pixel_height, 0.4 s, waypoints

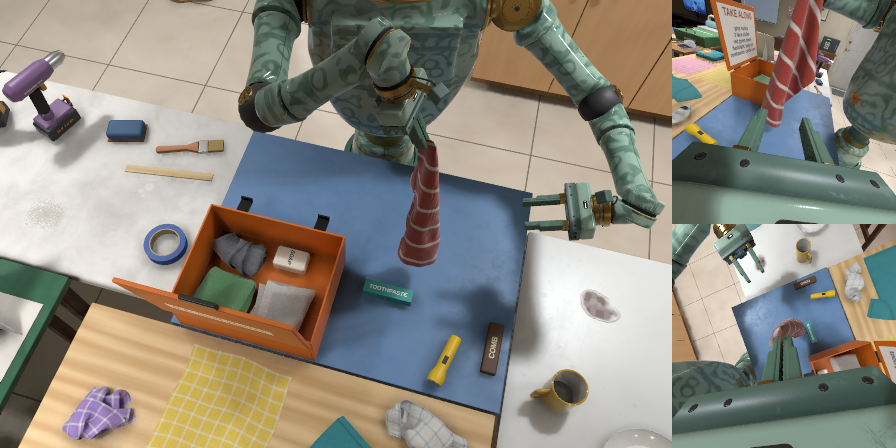R 136 861 635, 38 91 -17, -42 1 -91, 2. L 381 1080 604, -97 24 7, 8 1 100, 45. Base. Camera 1368, -2 88 48, 100 2 0

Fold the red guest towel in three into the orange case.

R420139507500500500498 L528213288 B500500500
